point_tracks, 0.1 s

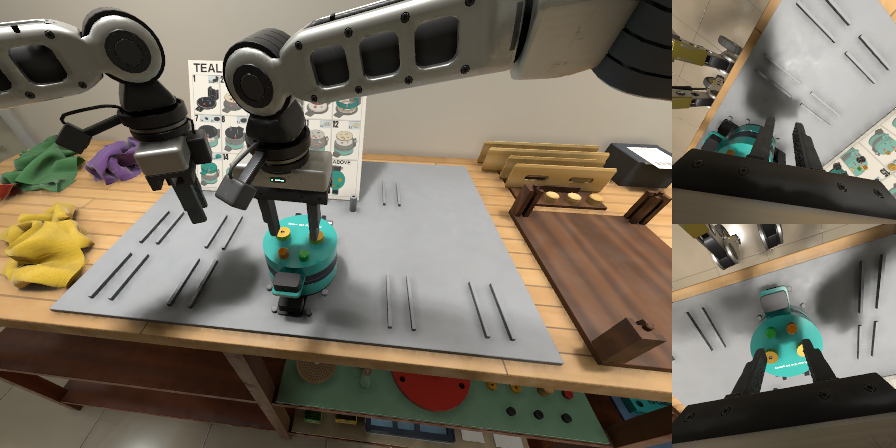R -62 7 394, 0 69 72, -99 -10 10, 50. L -212 -25 408, 1 74 67, -32 -64 70, 26. Base. Head 1 42. Camera 406, 0 -74 -67
0: (281.1, 157.0, 0.308)
1: (316.4, 229.8, 0.391)
2: (270.4, 225.1, 0.398)
10: (162.3, 131.1, 0.328)
11: (197.6, 198.4, 0.425)
12: (196.1, 216.2, 0.392)
base: (0.000, 0.000, 0.000)
head: (0.018, 0.733)

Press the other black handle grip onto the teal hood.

0: (287.4, 151.3, 0.332)
1: (319.2, 224.1, 0.410)
2: (275.3, 220.0, 0.417)
10: (162.7, 130.3, 0.328)
11: (197.4, 197.9, 0.424)
12: (195.9, 215.7, 0.392)
